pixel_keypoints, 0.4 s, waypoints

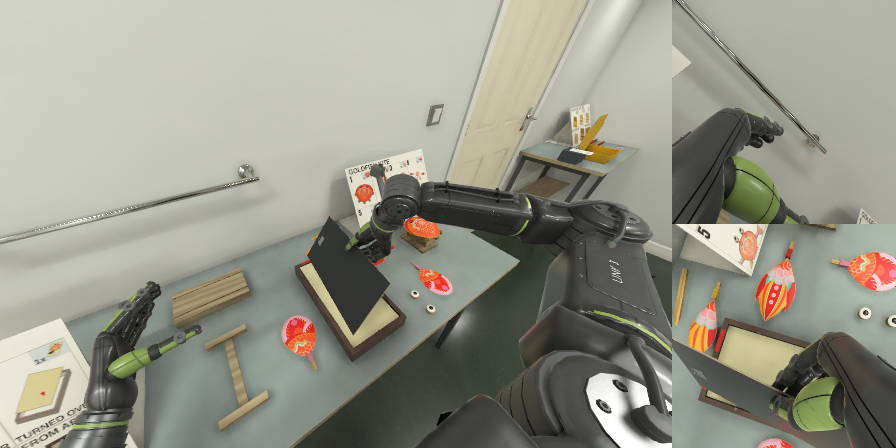R 40 61 583, -73 48 49, 65 27 71, 0, tips 15 42 124, 21 55 125, 3 55 125, -12 53 122, -27 52 109. L -283 147 384, 55 -58 60, 81 54 -23, 96, tips 15 12 123, 21 -106 124, 4 -106 125, -13 -107 122, -28 -104 102. Base. Camera 604, 0 -80 -60

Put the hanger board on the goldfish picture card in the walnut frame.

R551516519510545519515545521t501513495i499492497m500498499r500498499l500500500 L250730500 B500500500
